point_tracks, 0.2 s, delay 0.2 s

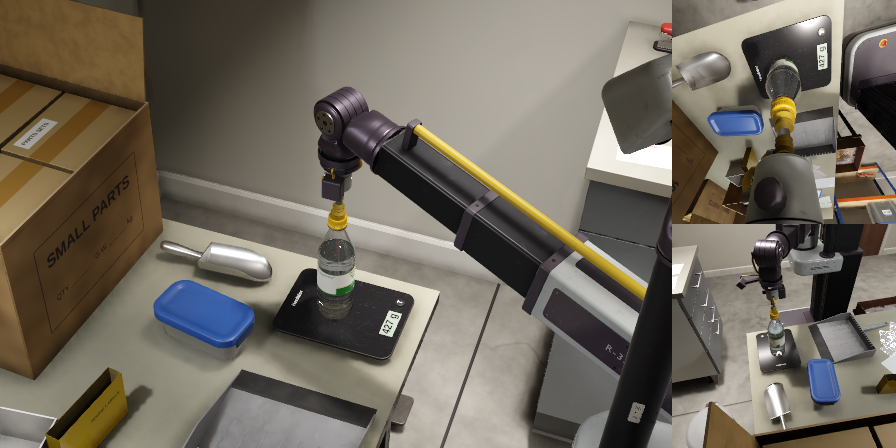R 4 -20 1666, -2 76 65, 94 24 -25, 0. Camera 1306, 2 -76 -65
0: (339.2, 151.5, 1.589)
1: (331.8, 209.2, 1.669)
2: (343.3, 212.1, 1.664)

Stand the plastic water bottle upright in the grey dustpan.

0: (338.9, 156.7, 1.595)
1: (331.4, 213.9, 1.676)
2: (342.8, 216.8, 1.671)
